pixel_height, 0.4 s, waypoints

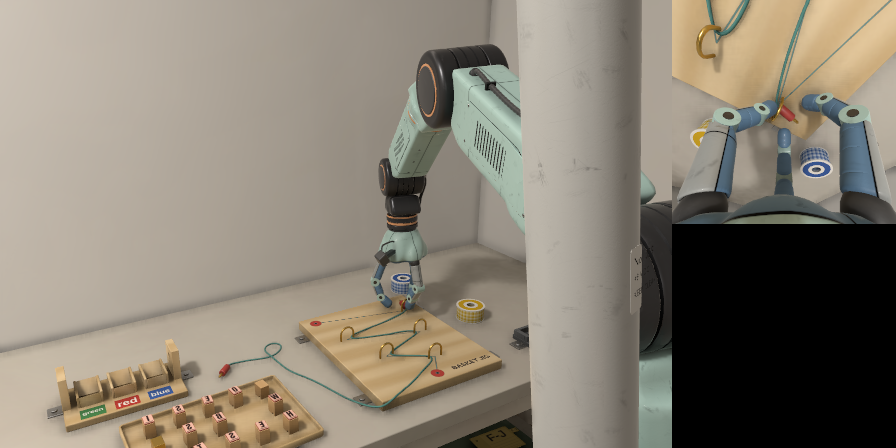R 127 511 1064, 3 100 -6, -48 7 88, 38, tips 0 -17 147, 27 16 147, -27 16 146. Base. Camera 548, -1 31 95, 100 2 0

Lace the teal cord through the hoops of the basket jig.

R405300037500500500496t500489500i491495500m509494500
